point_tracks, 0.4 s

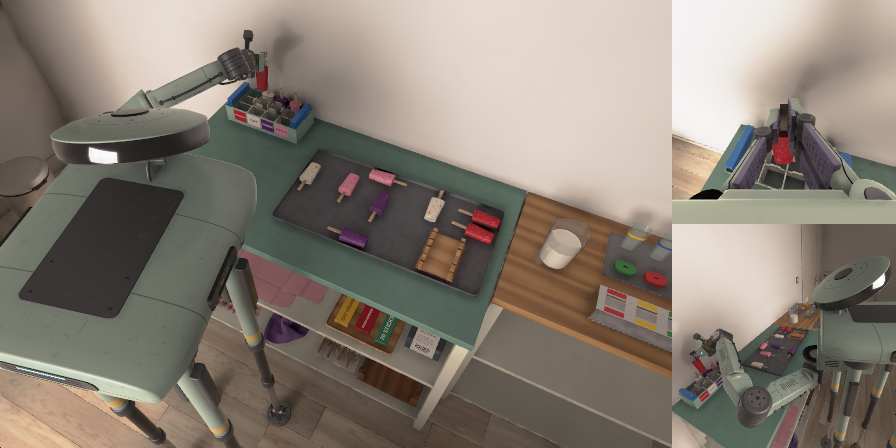R -242 -529 1507, 15 -38 91, 98 15 -10, 9. Base. Camera 1124, 2 -61 -79
0: (247.4, 60.1, 1.398)
1: (254.9, 57.1, 1.509)
2: (263.7, 58.1, 1.506)
base: (0.000, 0.000, 0.000)

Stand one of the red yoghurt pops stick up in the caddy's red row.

0: (227.1, 67.0, 1.478)
1: (244.1, 56.1, 1.572)
2: (251.0, 58.1, 1.565)
